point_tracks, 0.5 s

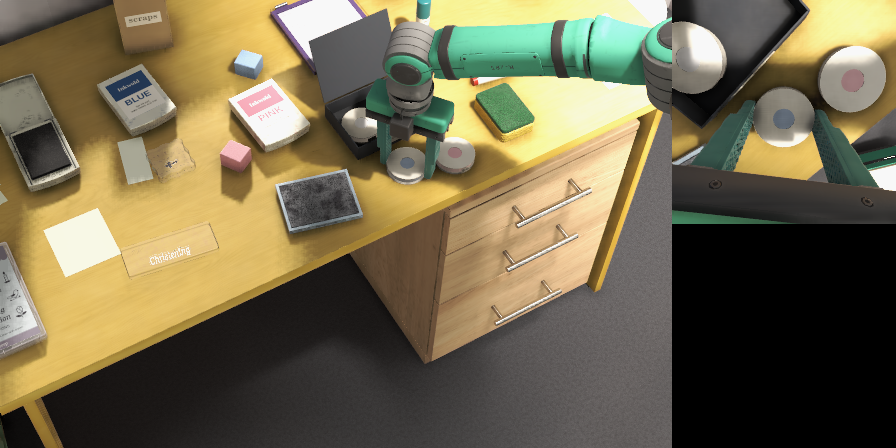R 118 -102 1840, 3 52 85, 92 33 -23, 66. Camera 1462, -1 -58 -82
0: (408.4, 117.0, 1.737)
1: (382.5, 152.7, 1.850)
2: (431.1, 169.1, 1.830)

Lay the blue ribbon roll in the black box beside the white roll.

0: (409.1, 99.7, 1.712)
1: (383.5, 137.1, 1.825)
2: (431.2, 153.0, 1.805)
